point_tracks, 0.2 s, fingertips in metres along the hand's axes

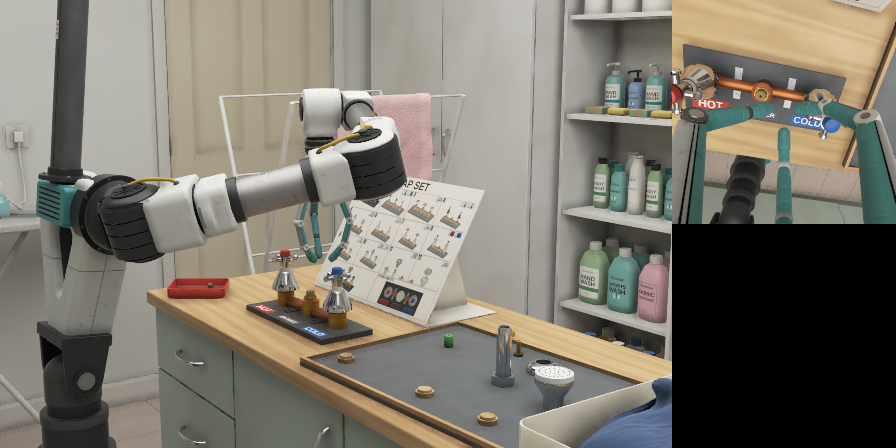R -29 62 1884, 1 98 17, 25 17 -95, 28, tips 0 -21 199, 18 10 200, -18 10 199. Base. Camera 1430, -1 -98 -18
0: (319.6, 194.7, 1.863)
1: (317.7, 252.0, 1.907)
2: (323.4, 256.8, 1.861)
3 thumb: (0.000, -0.021, 0.199)
4 index: (0.018, 0.010, 0.200)
5 middle: (-0.018, 0.010, 0.199)
base: (0.000, 0.000, 0.000)

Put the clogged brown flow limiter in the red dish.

0: (308.9, 206.6, 1.896)
1: (308.1, 262.4, 1.941)
2: (311.4, 267.7, 1.894)
4 index: (0.018, 0.011, 0.199)
5 middle: (-0.017, 0.010, 0.199)
